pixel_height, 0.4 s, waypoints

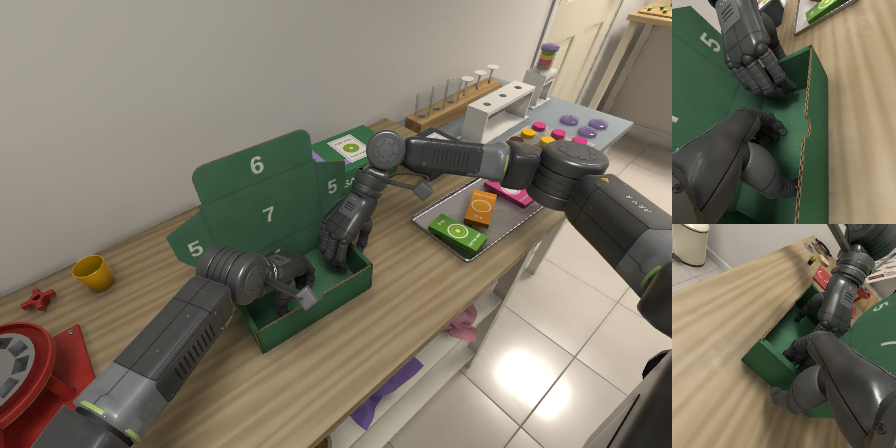R 9 545 461, 0 100 0, -72 0 -69, 31, tips 15 26 124, 21 72 125, 4 73 125, -12 73 122, -27 75 110. L -98 568 383, 0 100 1, -41 1 -91, 67, tips 15 -5 124, 21 -87 126, 4 -87 125, -13 -88 122, -27 -89 109. Base. Camera 585, -3 70 71, 100 4 0

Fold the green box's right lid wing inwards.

R353230110500510500499t501499501i500500500m500499500r500500500l500500500 L296302002497500501504t500500500i499497500m500495501r500500500l499498499 B500500500
